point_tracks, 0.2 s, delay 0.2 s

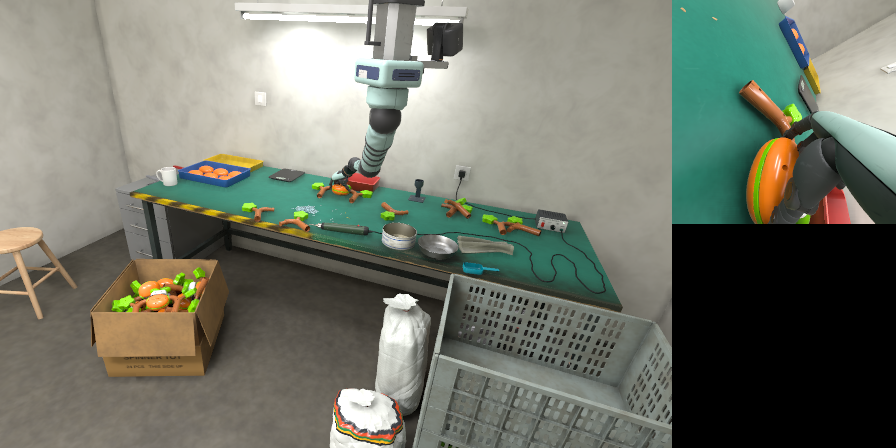R 17 -207 2159, 10 66 75, -88 -29 38, 69, tips 4 -16 120, 25 92 126, 5 45 62, -12 43 55, -28 40 50. Base. Camera 1544, 5 -90 -44
0: (335.8, 172.2, 2.070)
1: (344.6, 189.7, 2.143)
2: (331.2, 185.9, 2.176)
3: (0.004, -0.016, 0.120)
4: (0.025, 0.092, 0.126)
5: (0.005, 0.045, 0.062)
6: (-0.012, 0.043, 0.055)
7: (-0.028, 0.040, 0.050)
base: (0.000, 0.000, 0.000)

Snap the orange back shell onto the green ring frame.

0: (336.7, 173.8, 2.071)
1: (344.0, 191.2, 2.146)
2: (332.8, 187.8, 2.173)
3: (0.014, 0.008, 0.127)
4: (0.024, 0.081, 0.127)
5: (0.005, 0.045, 0.063)
